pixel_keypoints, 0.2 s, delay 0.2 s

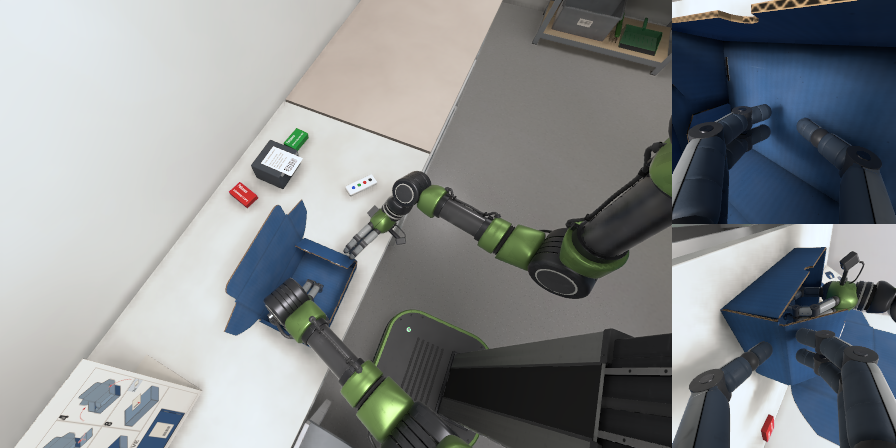R 46 74 865, -69 71 13, -22 -3 -97, 23, tips 0 -21 145, 12 21 147, -12 19 146. L -64 200 875, 26 -11 96, -33 92 20, 26, tips 0 22 145, 12 -21 147, -12 -21 146. Base. Camera 903, -4 -42 -91

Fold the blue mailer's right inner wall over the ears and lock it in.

R539498457515539495511546508t500500500i500496499m500500500 L461633512474625514482591507t500529504i500499500m500500501 B500500500
